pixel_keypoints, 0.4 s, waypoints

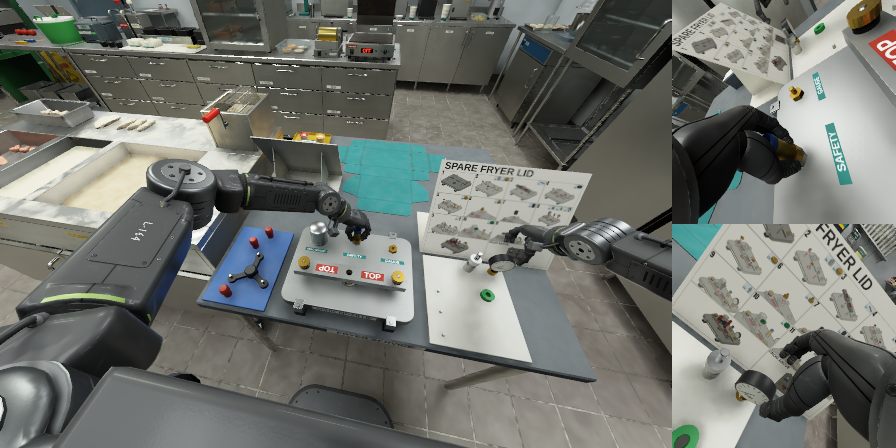R 483 71 606, 0 65 76, 17 -75 64, 61, tips 12 3 104, 20 76 105, 5 76 105, -8 33 56, -18 33 50. L 66 42 703, 0 65 76, -97 17 -15, 18, tips 14 -24 104, 20 -54 105, 6 -55 105, -8 -34 49, -18 -34 43. Base. Camera 1437, 0 -65 -76

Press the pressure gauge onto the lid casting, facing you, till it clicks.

R708494500t500500500i500500500m500500500r500500500l500500500 L523479499516518504524519494t502467485i498517493m498518492r500499498l500499499 B500500500
